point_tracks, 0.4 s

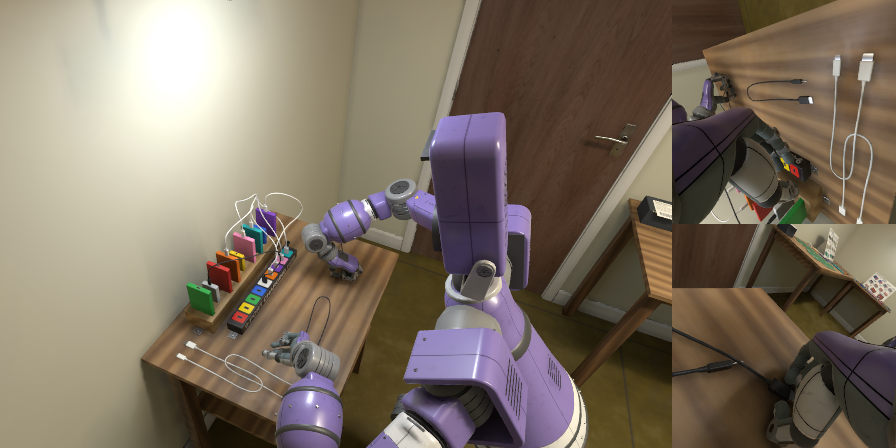R 30 181 1389, -4 75 66, 100 3 3, 13, tips 18 27 106, 18 67 108, 6 43 74, -10 40 66. L -154 307 1007, -87 11 48, -48 7 -88, 20, tips 15 -29 125, 24 -64 125, 6 -64 125, -10 -40 66. Base. Camera 1049, 8 -74 -66
0: (346.2, 252.1, 1.310)
1: (339.0, 277.2, 1.389)
2: (349.0, 277.5, 1.390)
3: (0.018, 0.027, 0.106)
4: (0.018, 0.067, 0.108)
5: (0.006, 0.043, 0.074)
6: (-0.010, 0.040, 0.066)
10: (313.2, 352.0, 0.949)
11: (266.1, 352.9, 0.989)
12: (276.2, 347.3, 1.024)
13: (0.015, -0.029, 0.125)
14: (0.024, -0.064, 0.125)
15: (0.006, -0.064, 0.125)
16: (-0.010, -0.040, 0.066)
base: (0.000, 0.000, 0.000)

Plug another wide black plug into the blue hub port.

0: (346.1, 252.2, 1.310)
1: (339.9, 277.4, 1.389)
2: (347.9, 277.6, 1.389)
3: (0.018, 0.031, 0.106)
4: (0.018, 0.062, 0.108)
5: (0.006, 0.044, 0.074)
6: (-0.010, 0.041, 0.065)
13: (0.015, -0.030, 0.124)
